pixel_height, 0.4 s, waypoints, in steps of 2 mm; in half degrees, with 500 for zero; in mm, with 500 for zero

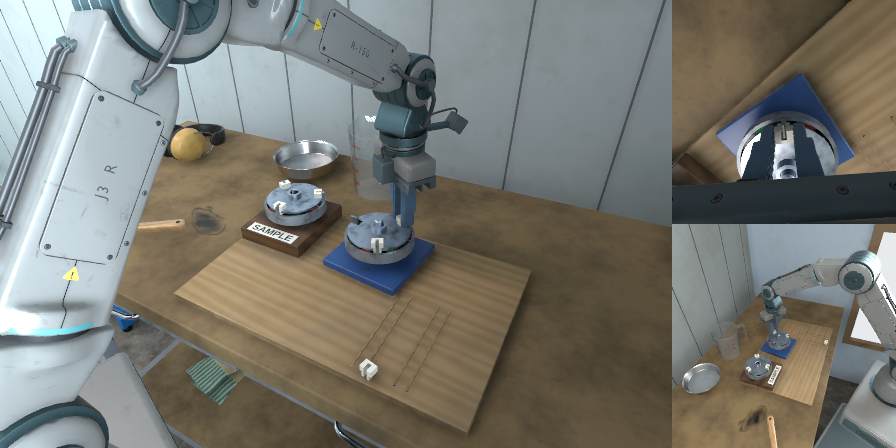R 84 425 623, 2 100 1, 39 0 -92, 17. Camera 1371, -3 57 82, 100 6 0

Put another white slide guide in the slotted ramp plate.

R402214473500500500515
